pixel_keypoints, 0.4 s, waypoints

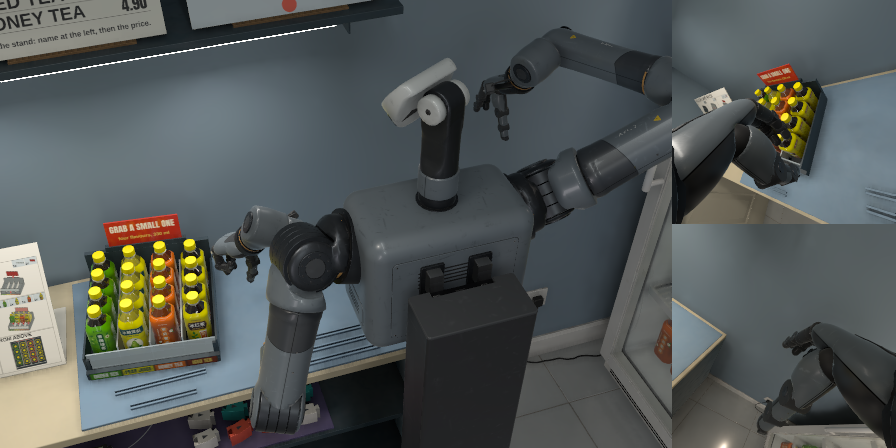R 344 -228 1727, 3 75 66, -28 -63 72, 96, tips 17 -13 122, 29 106 123, 6 107 125, -18 107 121. L -208 102 1717, 3 75 66, 81 36 -45, 40, tips 16 -19 124, 26 -75 125, 6 -75 125, -13 -40 66. Camera 1476, -3 -75 -66

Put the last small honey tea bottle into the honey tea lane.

done
